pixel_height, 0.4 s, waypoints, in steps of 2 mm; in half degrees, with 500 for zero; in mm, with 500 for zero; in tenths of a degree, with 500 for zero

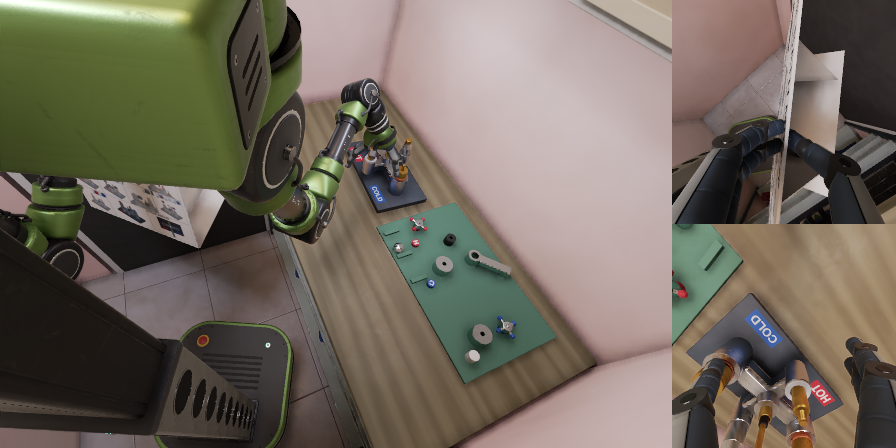R 168 700 691, 0 100 -1, -97 0 25, 126, tips 0 -75 145, 12 74 147, -12 74 146. L -518 599 605, -29 96 -2, 37 13 92, 0, tips 0 7 144, 12 -6 146, -12 -7 146. Base. Camera 1671, 7 82 56, 100 -8 0

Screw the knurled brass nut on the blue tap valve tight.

R375157485500500500500t500501500i500500500m500500500 L108147537500500500500t500475485i500524485m500523487 B500500500
